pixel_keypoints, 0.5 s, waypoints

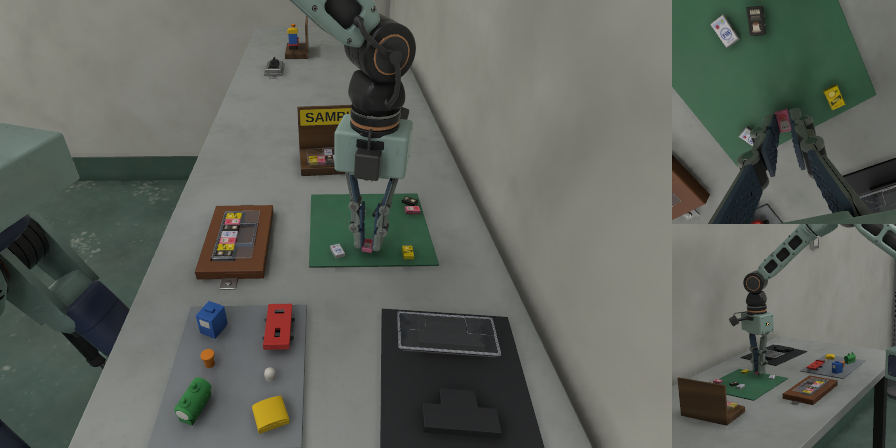R 50 17 701, 0 80 60, 97 14 -19, 15. Camera 1272, 0 -80 -60

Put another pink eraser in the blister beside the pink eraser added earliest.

R507379468497482476515491468
